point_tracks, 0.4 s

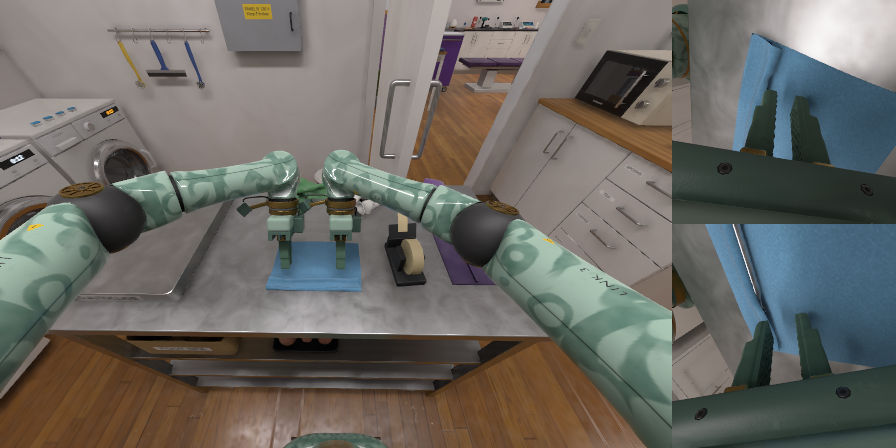R 11 89 540, 0 96 28, 1 -28 96, 22. L -120 91 541, -1 96 27, -1 -27 96, 14. Base. Head 0 45. Camera 477, 0 -71 -71
0: (339.7, 211.6, 0.506)
1: (339.6, 264.0, 0.520)
2: (339.4, 256.3, 0.560)
10: (282.6, 212.0, 0.508)
11: (286.9, 257.5, 0.558)
12: (284.0, 263.7, 0.524)
base: (0.000, 0.000, 0.000)
head: (0.000, 0.786)

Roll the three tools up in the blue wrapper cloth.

0: (340.1, 202.5, 0.489)
1: (339.6, 254.4, 0.522)
2: (339.3, 242.2, 0.568)
10: (280.9, 203.1, 0.492)
11: (287.9, 242.9, 0.570)
12: (283.9, 255.0, 0.524)
head: (-0.001, 0.786)
